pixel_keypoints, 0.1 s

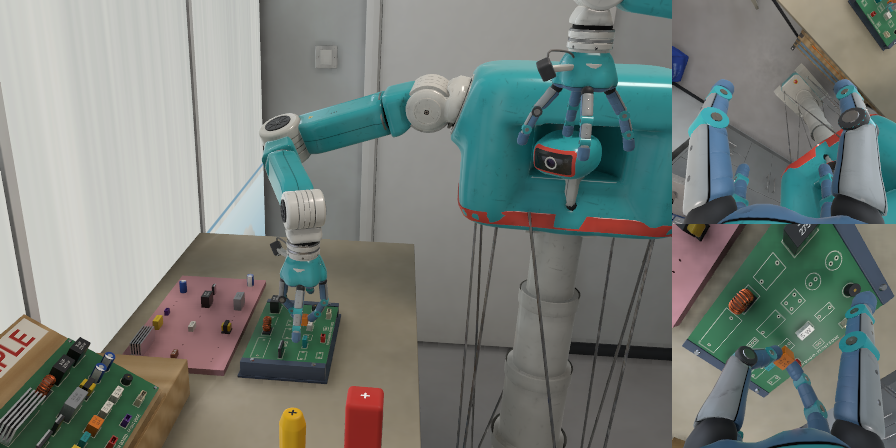R -60 171 1198, -1 92 39, 99 6 -9, 12, tips 0 -12 123, 88 0 116, 0 13 124, -88 0 115. L 346 -121 922, -2 93 36, -98 -8 17, 126, tips 0 73 123, 73 0 123, 0 -73 123, -73 0 123. Base. Camera 1512, 2 -93 -35

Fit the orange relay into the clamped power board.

R470561503465646502475646503t500503499i503500497m500494498r500500500 L749248500 B500500500
